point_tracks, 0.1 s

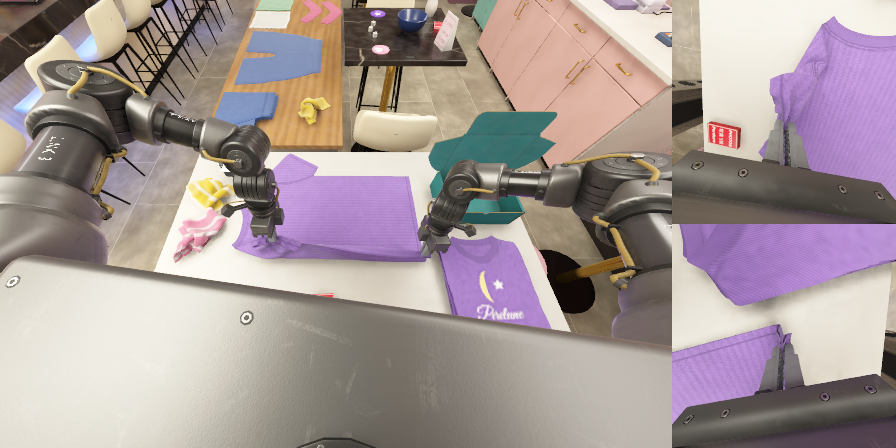R 291 90 733, 0 65 76, 0 76 -65, 5. L -188 36 663, -4 61 79, 3 -79 61, 4. Base. Head 8 62. Camera 768, 0 -47 -88
0: (436.6, 227.3, 0.642)
1: (422.9, 247.3, 0.741)
2: (424.9, 253.6, 0.725)
10: (262.9, 208.7, 0.568)
11: (272.4, 232.0, 0.671)
12: (270.7, 238.8, 0.656)
base: (0.000, 0.000, 0.000)
head: (0.138, 1.083)

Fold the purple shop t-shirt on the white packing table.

0: (436.6, 227.3, 0.642)
1: (422.8, 247.0, 0.742)
2: (424.9, 253.9, 0.725)
10: (262.9, 208.7, 0.568)
11: (272.3, 232.2, 0.670)
12: (270.8, 238.5, 0.656)
